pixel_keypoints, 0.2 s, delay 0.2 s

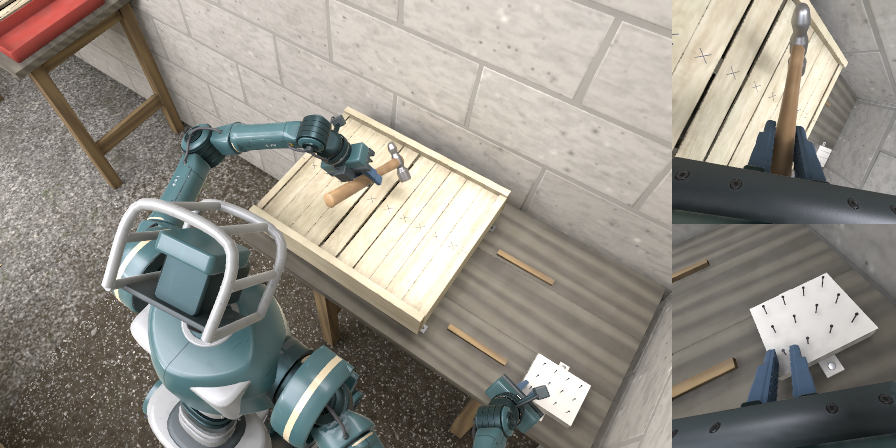R 440 380 1201, 60 -5 80, 62 66 -42, 15. L 83 -102 1215, 61 40 68, 76 -6 -65, 21. Base. Camera 1287, -5 -51 -86

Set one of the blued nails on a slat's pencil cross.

R672771500684738499694752501 L503395499538432504531434493 B500500500
